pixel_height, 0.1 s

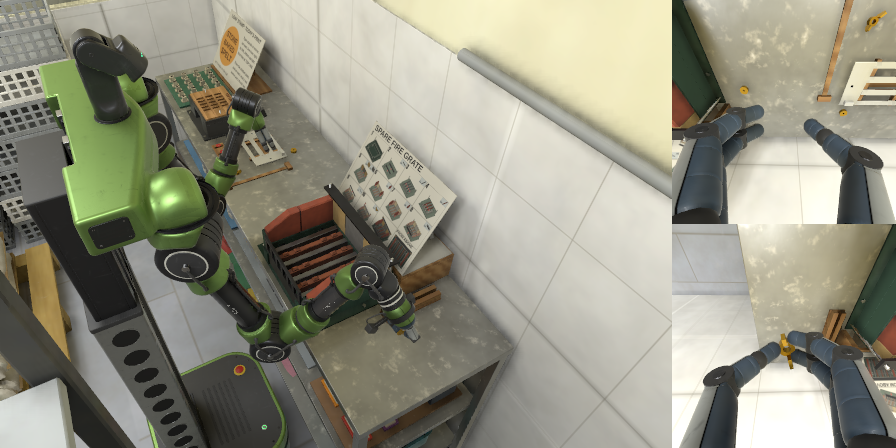R 173 1012 642, 24 96 17, -57 0 82, 8, tips 0 -12 144, 12 12 146, -12 13 146. L -236 1003 1396, 27 96 11, -39 0 92, 43, tips 0 31 145, 12 -30 146, -12 -30 146. Base. Camera 1247, 1 71 70, 100 -1 0

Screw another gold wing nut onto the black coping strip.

R404329233500500500492t500506498i500496498m500493497 L267142243500500500501t500500500i500500500m500500500 B487508500
